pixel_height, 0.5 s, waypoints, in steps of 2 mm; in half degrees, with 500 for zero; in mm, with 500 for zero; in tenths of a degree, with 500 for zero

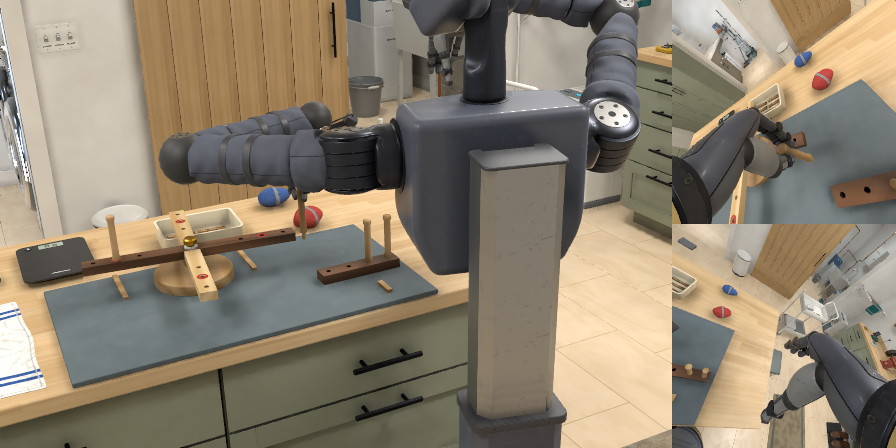R 203 418 1816, 0 100 0, -16 0 99, 96, tips 15 -12 123, 21 106 124, 4 106 125, -13 107 122, -28 104 102. L -111 672 1811, 0 100 -1, 55 -1 -84, 6, tips 15 -33 124, 25 -53 125, 6 -56 125, -10 -41 57, -21 -40 52. Base. Camera 1771, -2 38 92, 100 5 0

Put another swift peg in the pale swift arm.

R440073676 L247174565501499501494t503488497i498506498m500506497r499499499l500499499 B500500500
